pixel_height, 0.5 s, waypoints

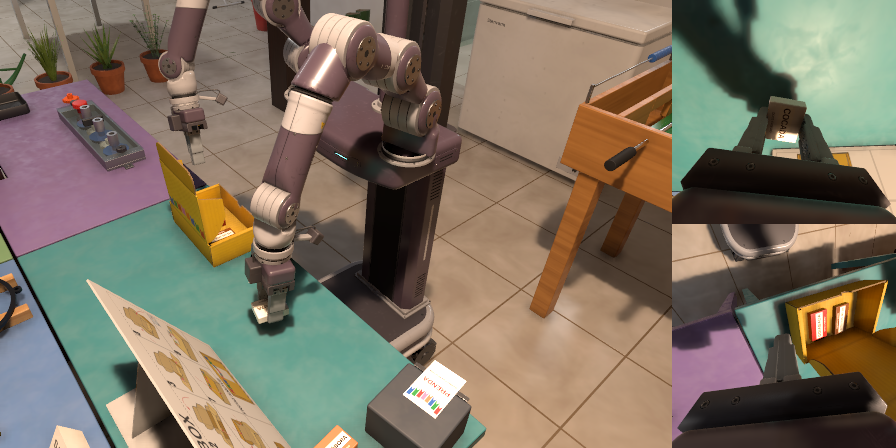R -329 650 1094, 15 94 -31, 58 -34 -75, 0. L -109 704 659, -9 99 -5, 44 -1 -90, 44. Base. Camera 765, 1 61 79, 100 -2 0

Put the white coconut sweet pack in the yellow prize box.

R197158116 L269295086501500500496 B500500500
